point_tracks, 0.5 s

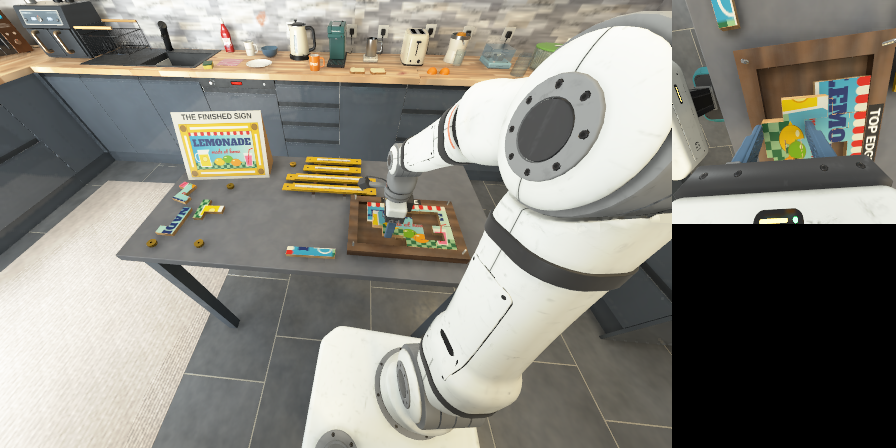R 154 3 662, 0 64 77, 12 -76 63, 58. Base. Head 9 50. Camera 594, 0 -64 -77
0: (395.7, 194.0, 0.570)
1: (387.5, 234.5, 0.637)
2: (386.8, 214.1, 0.687)
base: (0.000, 0.000, 0.000)
head: (0.154, 0.880)

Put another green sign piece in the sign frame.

0: (400.4, 202.7, 0.587)
1: (392.4, 240.0, 0.657)
2: (390.8, 222.1, 0.701)
